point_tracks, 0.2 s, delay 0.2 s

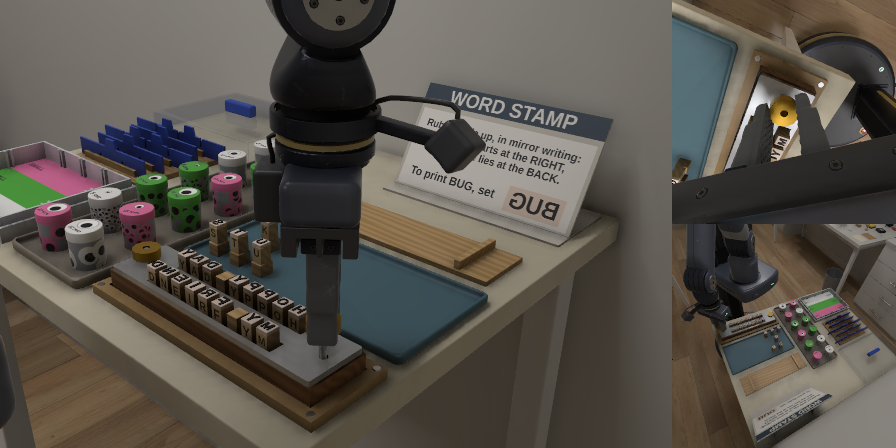R -9 65 504, -1 91 41, -4 41 -91, 23. Base. Camera 333, 1 -91 -41
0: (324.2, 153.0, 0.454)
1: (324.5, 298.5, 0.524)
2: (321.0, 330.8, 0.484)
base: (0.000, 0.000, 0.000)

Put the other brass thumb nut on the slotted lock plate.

0: (324.1, 172.0, 0.460)
1: (324.3, 317.1, 0.525)
2: (321.7, 342.1, 0.495)
